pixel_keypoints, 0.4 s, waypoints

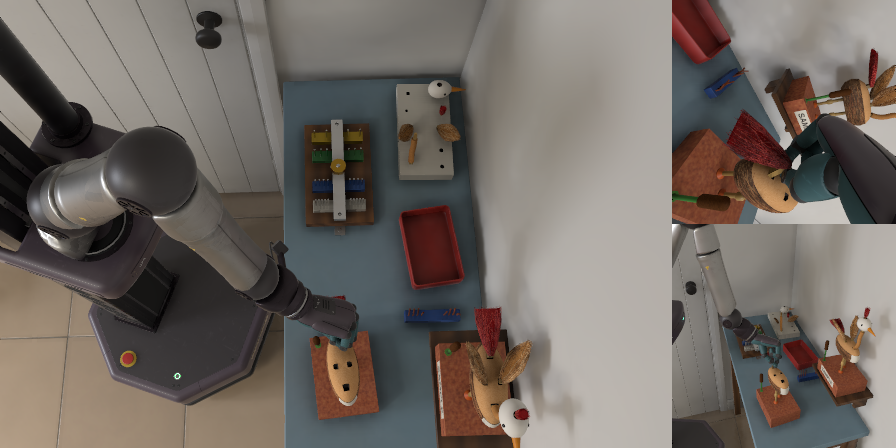R 9 214 1180, 13 74 65, 99 -11 -7, 0, tips 9 49 120, 17 51 124, 7 45 63, -10 43 56, -22 41 51. Base. Camera 2178, 0 -31 -95

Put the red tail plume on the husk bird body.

R494608504496675504509673504t511528482i507467479m500500500r500500500l500500500 B500500500
